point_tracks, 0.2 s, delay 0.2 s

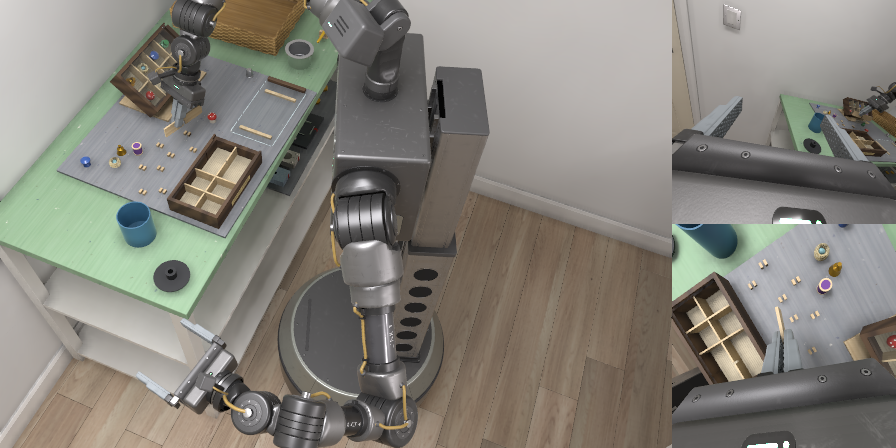R -412 -267 1689, -30 75 58, -75 -56 34, 3. L -307 230 1178, -84 -44 34, 55 -72 43, 110. Base. Camera 1401, 4 -56 -83
0: (183.8, 79.3, 1.619)
1: (179.2, 122.4, 1.685)
2: (173.1, 117.8, 1.693)
10: (216.5, 384.6, 1.138)
11: (188.3, 322.0, 1.206)
12: (140.8, 379.7, 1.150)
base: (0.000, 0.000, 0.000)

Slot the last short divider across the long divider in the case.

0: (195.7, 84.5, 1.601)
1: (186.3, 124.8, 1.673)
2: (183.1, 119.8, 1.682)
10: (216.4, 384.7, 1.138)
11: (188.2, 322.1, 1.206)
12: (140.8, 379.8, 1.150)
